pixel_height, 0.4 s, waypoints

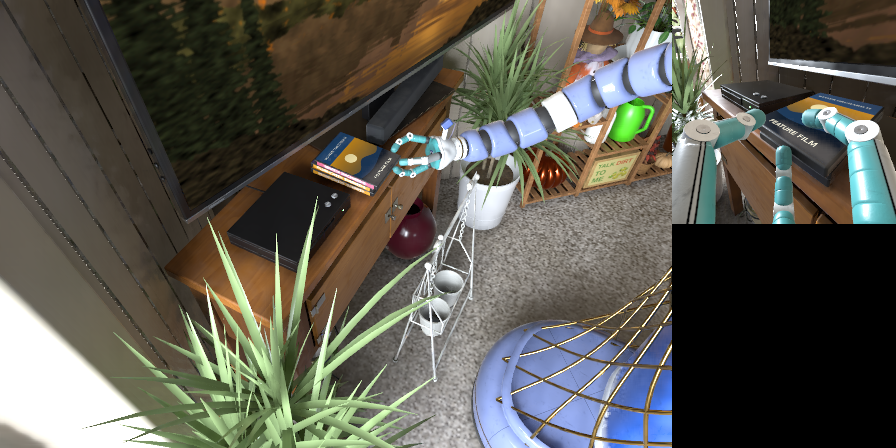R 111 745 901, -95 -7 -29, -29 46 84, 43, tips 0 -30 147, 26 15 146, -26 15 146. Camera 811, -5 73 68, 100 7 0

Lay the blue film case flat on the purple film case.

R394158067500501500501t500500500i500500500m501500500
